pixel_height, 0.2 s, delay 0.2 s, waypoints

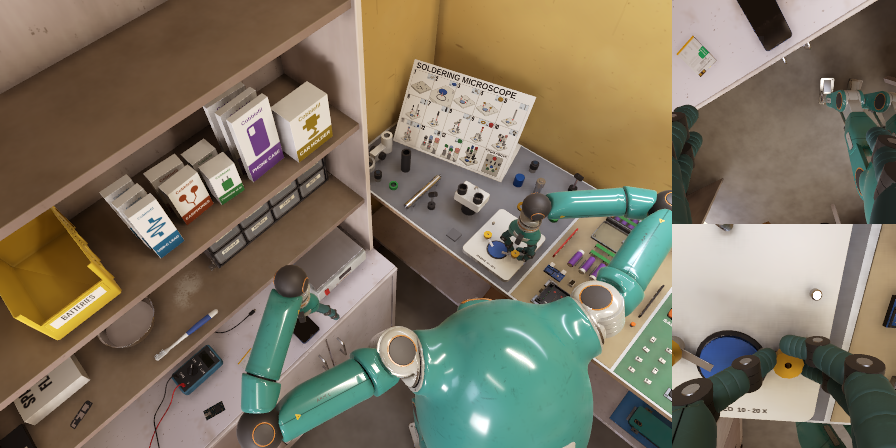R 431 1308 722, -1 100 0, 78 1 -62, 9, tips 0 -14 144, 12 5 144, -12 19 147. L -178 1145 452, 0 100 0, 98 0 19, 126, tips 0 75 145, 12 -74 147, -12 -74 147. Base. Camera 1350, -8 84 54, 100 9 0

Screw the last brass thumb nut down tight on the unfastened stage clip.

R515250043500506500491t500524487i500494496m500469485 L306322205500500500500 B500500500
